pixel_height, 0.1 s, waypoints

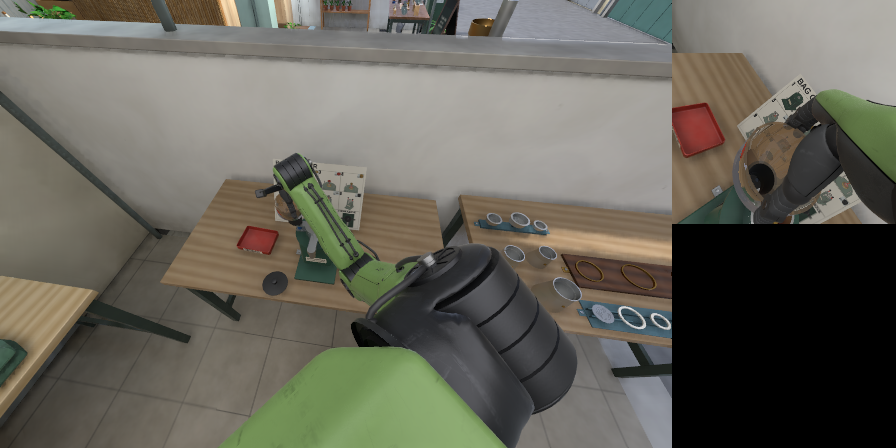R -147 523 477, 0 100 0, -37 0 93, 96, tips 15 -9 124, 21 104 125, 4 101 125, -13 96 121. Base. Head -40 53. Camera 893, 0 80 60, 100 0 0

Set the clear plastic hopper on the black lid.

R272217308500483501485t500518503i499489503m501493500r500498500 B500500500 E501500
